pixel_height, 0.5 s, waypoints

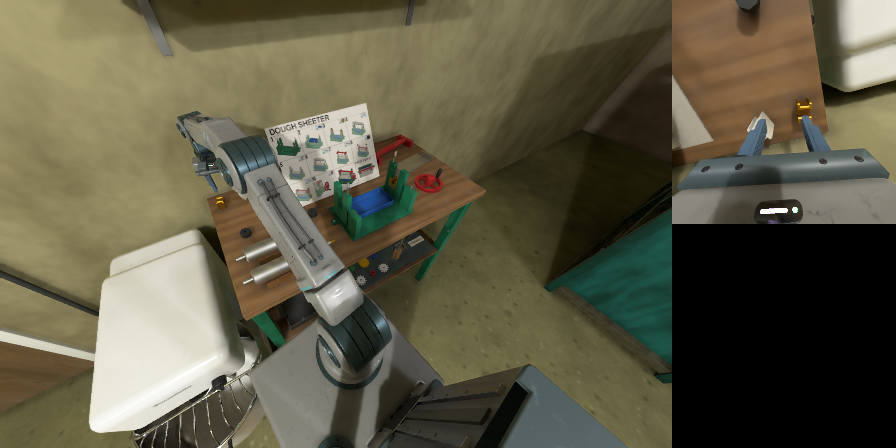R -410 536 636, 0 100 0, -94 0 -33, 50. Base. Head -38 50. Camera 635, 0 76 65, 100 0 0

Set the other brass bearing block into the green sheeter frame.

R216191065500500501500
